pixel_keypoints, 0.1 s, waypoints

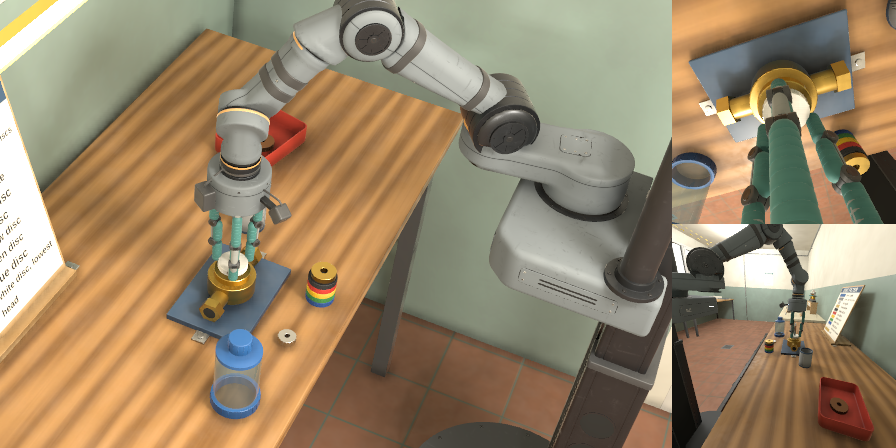R -171 59 1865, -11 74 67, -6 -68 73, 46. Camera 1394, 12 -74 -67

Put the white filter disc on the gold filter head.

R401475503397575503397536501
